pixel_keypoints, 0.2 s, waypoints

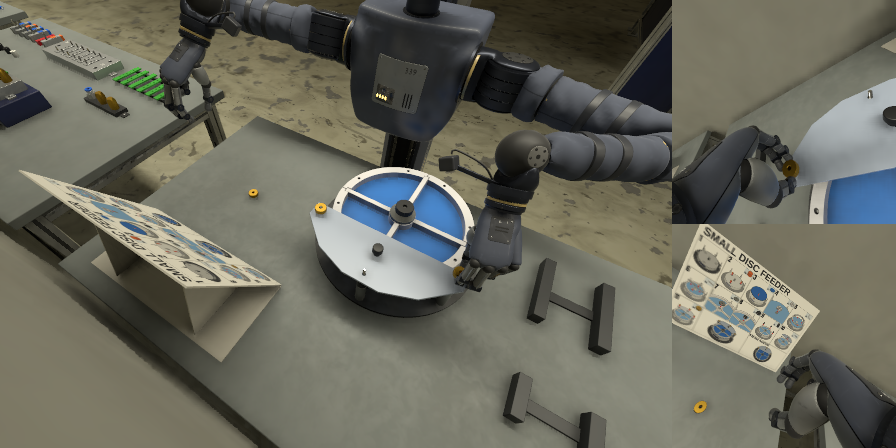R -314 -257 688, -1 60 80, -67 59 -45, 36, tips 15 21 124, 24 72 125, 6 72 125, -10 40 66, -22 39 60. L 238 88 560, -2 60 80, 26 -77 58, 16, tips 15 -32 124, 24 -66 126, 6 -60 124, -10 -43 56, -22 -42 51. Base. Camera 641, 1 -60 -80

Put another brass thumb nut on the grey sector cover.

R340247500373321502350339498t500500500m499500500r500500500l500500500 L654518508626564499626578514t502487496i498511497m500502499r500501501l500500500 B500500500
